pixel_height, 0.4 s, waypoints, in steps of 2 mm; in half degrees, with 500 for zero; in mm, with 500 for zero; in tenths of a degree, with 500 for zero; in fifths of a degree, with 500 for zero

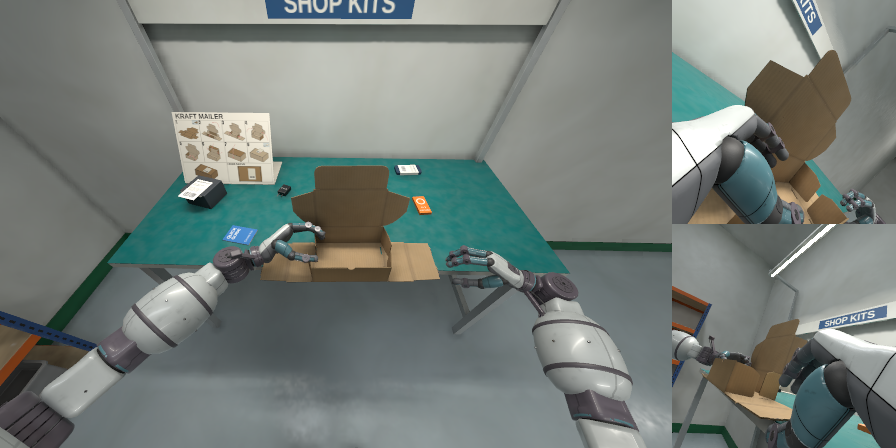R 373 618 358, -83 52 19, -41 -81 41, 54, tips 21 21 153, 30 95 154, 6 96 155. L -63 561 417, 97 15 -19, -21 17 -96, 63, tips 21 -16 154, 30 -99 154, 6 -100 155. Base. Head 0 48. Camera 1453, 0 74 67, 100 0 0

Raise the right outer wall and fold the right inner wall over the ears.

R452283388528495491501t500500500i500500500m500500500 L315247441500500499508t487508498i500500500m498501499 B500500500 E500499
